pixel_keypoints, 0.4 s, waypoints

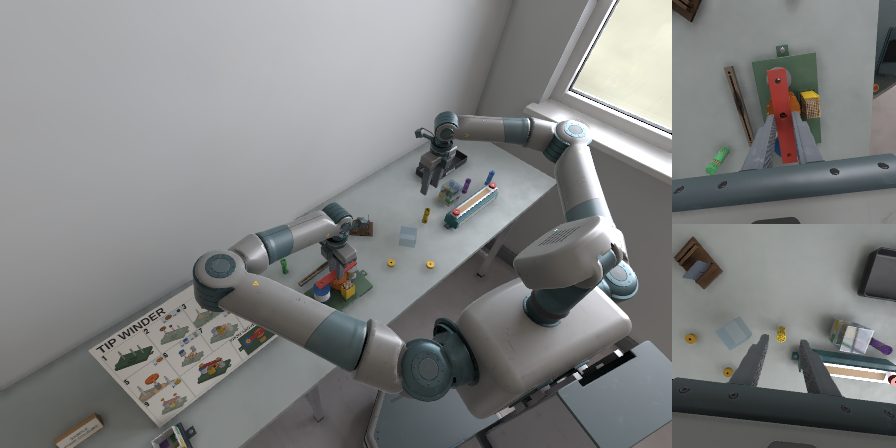R 337 -132 1276, 1 63 77, 78 -49 39, 48. L 2 152 1127, 1 64 77, 63 59 -50, 25. Base. Camera 1077, -1 -63 -77

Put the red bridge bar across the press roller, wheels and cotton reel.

R599406500585450500598438500 L499539506503577508496566503 B500500500
